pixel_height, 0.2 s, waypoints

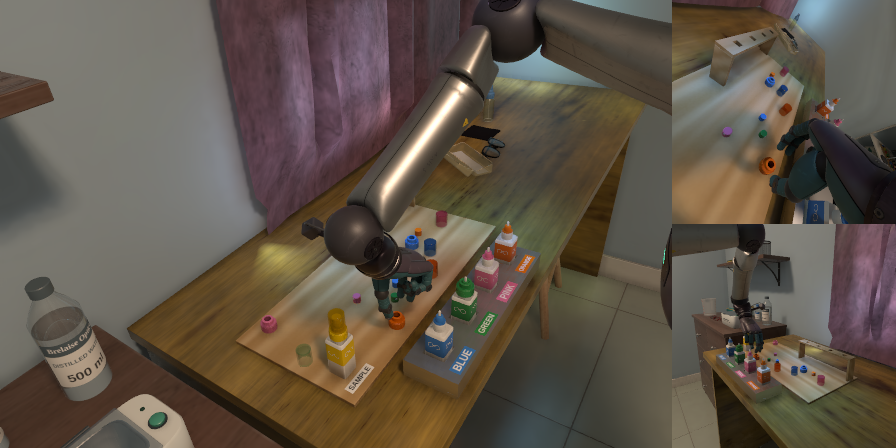R 48 574 644, 1 100 0, 61 -1 79, 38, tips 14 20 124, 24 73 125, 6 73 126, -10 40 66, -22 39 59. Base. Camera 635, -5 54 84, 100 9 0

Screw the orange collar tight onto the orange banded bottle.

R394303057500491501501t500500500i500500500m499501500r500500499l500500500 B500500500
